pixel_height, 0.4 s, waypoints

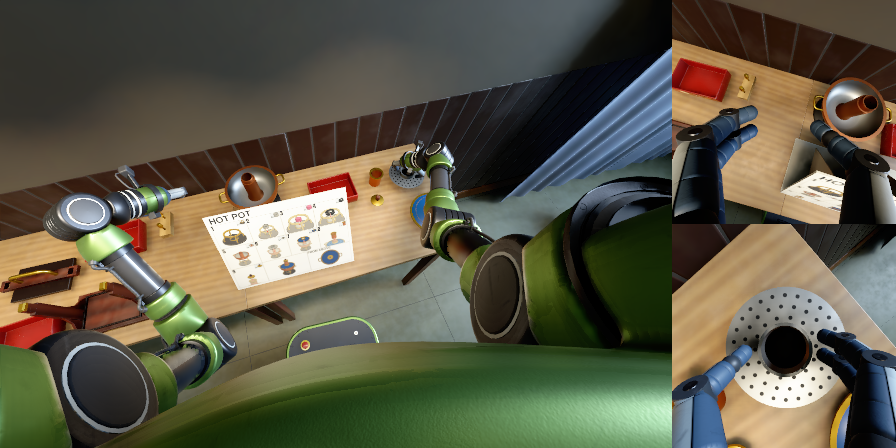R 299 862 673, 13 92 37, 95 0 -32, 71, tips 0 -45 145, 12 44 146, -12 44 146. L -453 585 357, -27 82 51, 88 0 47, 58, tips 0 38 146, 12 -37 147, -12 -37 147. Base. Camera 907, 0 90 44, 100 0 0

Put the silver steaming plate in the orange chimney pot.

R406170044500500501473t500514500i500486500m500486500 L165200322500500500499t500500500m500500500 B500500500
